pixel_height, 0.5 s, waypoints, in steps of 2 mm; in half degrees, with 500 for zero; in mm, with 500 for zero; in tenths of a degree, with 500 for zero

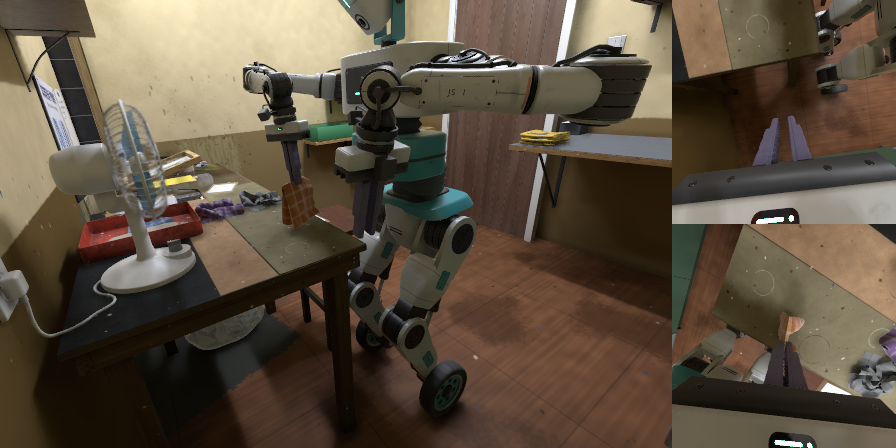R -132 231 921, 7 100 -1, -81 7 58, 3. L 41 251 578, -12 98 16, 86 2 51, 16. Base. Camera 1134, -2 38 93, 100 6 0

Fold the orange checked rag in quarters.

R295176453497468494501 L363228441 B500500500
